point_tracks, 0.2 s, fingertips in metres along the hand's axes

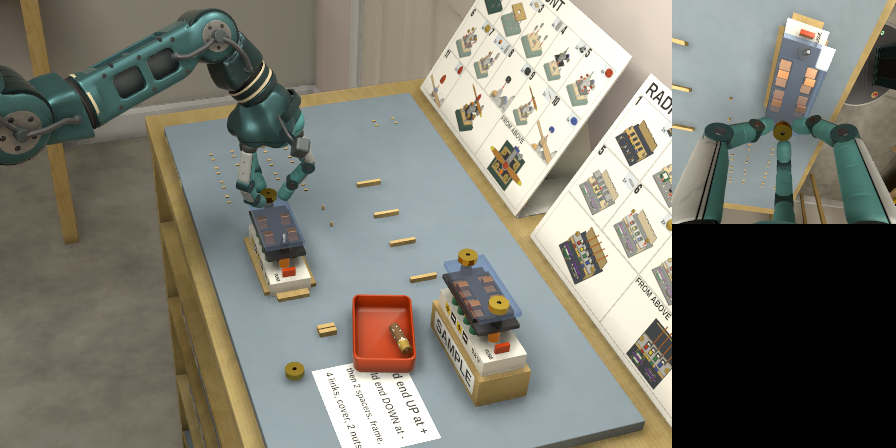R -94 -45 1374, -2 80 60, -100 0 -4, 25, tips 0 -22 151, 17 10 151, -17 10 151. Base. Camera 1737, 2 -80 -61
0: (264.5, 113.8, 1.302)
1: (282.6, 190.0, 1.375)
2: (249.6, 189.9, 1.373)
3 thumb: (0.000, -0.022, 0.151)
4 index: (0.017, 0.010, 0.151)
5 middle: (-0.017, 0.010, 0.151)
base: (0.000, 0.000, 0.000)

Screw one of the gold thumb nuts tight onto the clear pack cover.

0: (264.1, 114.2, 1.301)
1: (282.5, 186.4, 1.382)
2: (249.5, 193.7, 1.367)
3 thumb: (0.000, -0.023, 0.152)
4 index: (0.019, 0.011, 0.152)
5 middle: (-0.019, 0.011, 0.152)
base: (0.000, 0.000, 0.001)
